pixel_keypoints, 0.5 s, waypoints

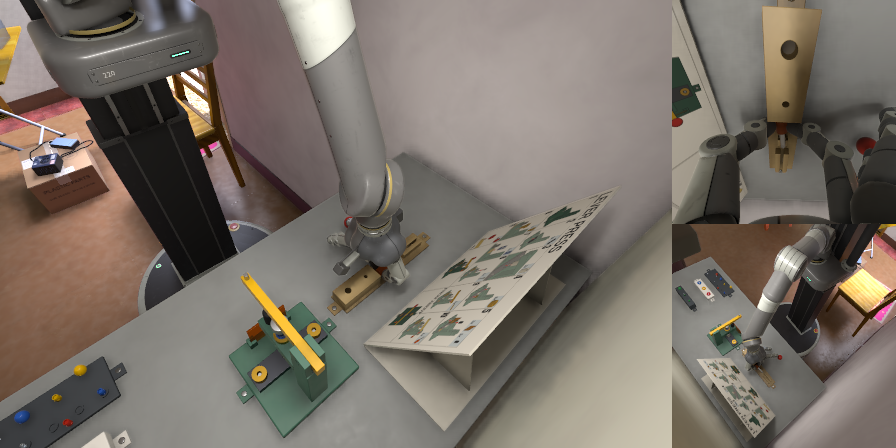R 94 91 757, 16 52 84, -66 -58 48, 12, tips 0 -23 176, 30 121 159, 0 13 177, -30 123 158. Camera 667, 0 -64 -76

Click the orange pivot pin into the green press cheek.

R538504436546554448538545441t500511496i500485511m500486495r500484511
